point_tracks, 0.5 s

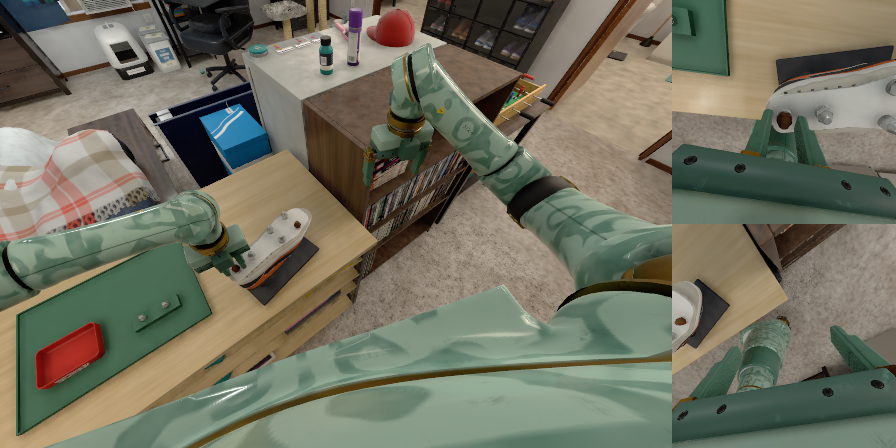R 128 -116 558, 0 56 83, 95 -25 17, 110. L -244 104 581, 0 56 83, 86 -42 29, 28. Base. Camera 712, 0 -56 -83
0: (402.6, 126.5, 0.459)
1: (364.4, 179.0, 0.547)
2: (415.7, 166.8, 0.569)
10: (212.4, 241.3, 0.481)
11: (243.1, 261.5, 0.588)
12: (223.5, 271.0, 0.574)
base: (0.000, 0.000, 0.000)

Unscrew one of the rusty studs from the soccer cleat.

10: (212.7, 241.1, 0.481)
11: (240.9, 271.0, 0.573)
12: (226.3, 261.3, 0.587)
